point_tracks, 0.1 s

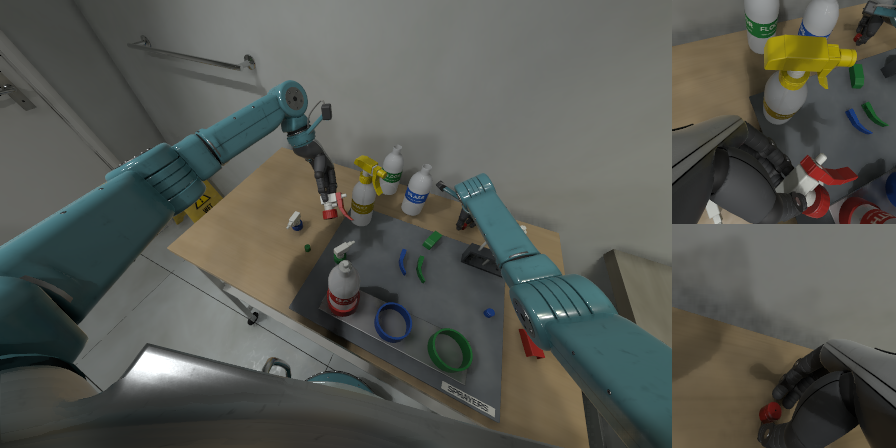R 409 0 708, 0 62 79, 91 -33 26, 28, tips 15 24 125, 21 67 125, 4 67 125. L -20 -65 549, 15 99 -4, -36 2 -93, 13, tips 15 -31 124, 21 -60 125, 4 -58 125. Base. Camera 1397, 0 -62 -78
0: (484.5, 196.1, 0.614)
1: (458.7, 225.7, 0.702)
2: (470.2, 220.7, 0.714)
3: (0.015, 0.024, 0.125)
4: (0.021, 0.067, 0.125)
5: (0.004, 0.067, 0.125)
10: (319.2, 148.7, 0.554)
11: (323.9, 195.7, 0.533)
12: (329.2, 196.9, 0.564)
13: (0.015, -0.031, 0.124)
14: (0.021, -0.060, 0.125)
15: (0.004, -0.058, 0.125)
base: (0.000, 0.000, 0.000)

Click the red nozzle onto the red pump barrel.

0: (484.1, 196.8, 0.615)
1: (459.5, 225.7, 0.705)
2: (468.9, 221.6, 0.715)
3: (0.015, 0.029, 0.125)
4: (0.021, 0.062, 0.125)
5: (0.004, 0.062, 0.125)
10: (319.2, 148.6, 0.554)
11: (325.0, 195.9, 0.539)
12: (328.2, 196.7, 0.558)
13: (0.016, -0.048, 0.119)
14: (0.020, -0.050, 0.121)
15: (0.004, -0.052, 0.123)
